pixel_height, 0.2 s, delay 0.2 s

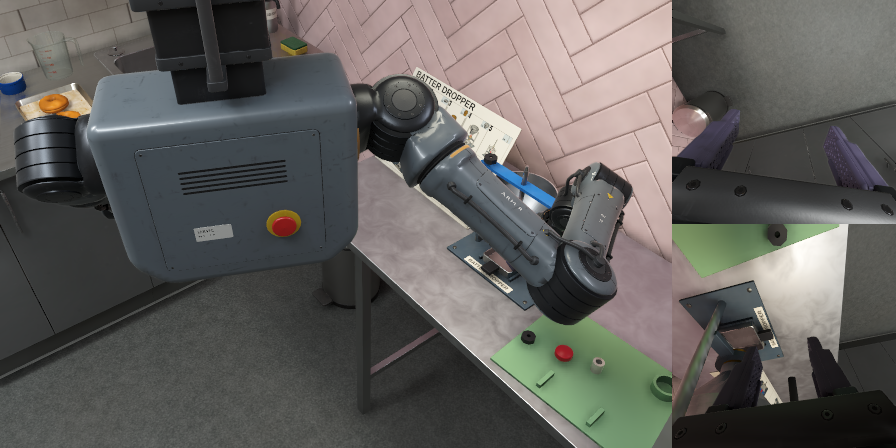R 369 956 969, -21 92 33, -85 0 -53, 52. L -466 927 1326, 0 100 0, -99 0 -17, 94. Base. Camera 1159, -2 66 75, 100 3 0

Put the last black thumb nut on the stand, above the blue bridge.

R540293140510467508500 L164158232 B500500500
